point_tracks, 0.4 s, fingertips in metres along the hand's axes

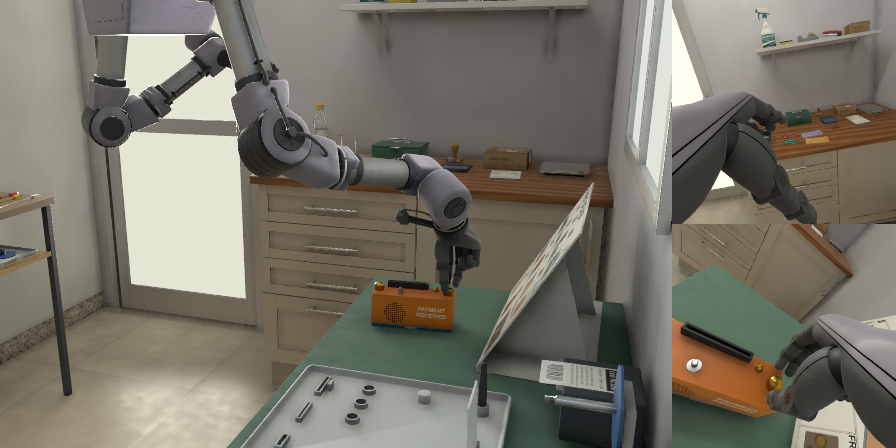R 220 115 1330, 0 97 26, 42 -23 88, 26, tips 15 26 124, 22 67 125, 5 68 125, -11 40 66, -27 37 59. L -183 -382 1812, 58 68 45, -14 63 -77, 96, tips 15 13 123, 26 -106 124, 5 -107 125, -16 -106 122, -40 -102 103. Base. Camera 550, -1 -97 -26
0: (449.8, 222.5, 1.299)
1: (444.0, 285.4, 1.309)
2: (450.4, 278.1, 1.350)
3 thumb: (0.015, 0.026, 0.124)
4 index: (0.022, 0.067, 0.125)
5 middle: (0.005, 0.068, 0.125)
6 ring: (-0.011, 0.040, 0.066)
7 little: (-0.027, 0.037, 0.059)
10: (237.5, 44.3, 1.758)
11: (261.8, 90.4, 1.768)
12: (271.1, 70.1, 1.857)
13 thumb: (0.015, 0.013, 0.123)
14 index: (0.026, -0.106, 0.124)
15 middle: (0.005, -0.107, 0.125)
16 ring: (-0.016, -0.106, 0.122)
17 little: (-0.040, -0.102, 0.103)
base: (0.000, 0.000, 0.000)

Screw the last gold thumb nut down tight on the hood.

0: (449.3, 227.8, 1.302)
1: (444.0, 289.9, 1.316)
2: (449.4, 283.6, 1.350)
3 thumb: (0.016, 0.032, 0.123)
4 index: (0.022, 0.065, 0.125)
5 middle: (0.005, 0.063, 0.124)
6 ring: (-0.011, 0.040, 0.065)
10: (237.5, 44.2, 1.759)
11: (261.8, 90.3, 1.768)
12: (271.0, 70.1, 1.857)
14 index: (0.026, -0.105, 0.124)
